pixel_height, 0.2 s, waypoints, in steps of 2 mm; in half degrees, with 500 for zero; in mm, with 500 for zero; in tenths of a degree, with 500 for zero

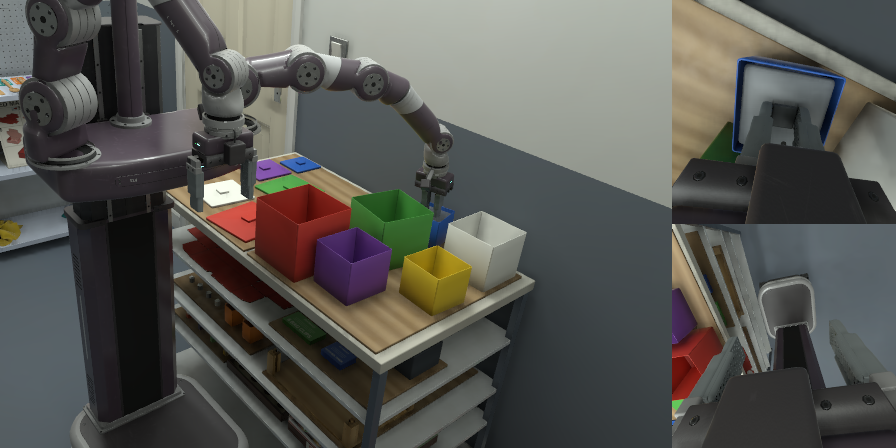R -159 481 993, 0 100 0, -75 0 -66, 94. L 340 739 1554, 10 99 14, 82 0 -57, 26. Base. Camera 1619, 4 46 89, 100 -9 0

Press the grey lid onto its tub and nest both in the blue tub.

R222196569 L430209440500500500508 B500500500
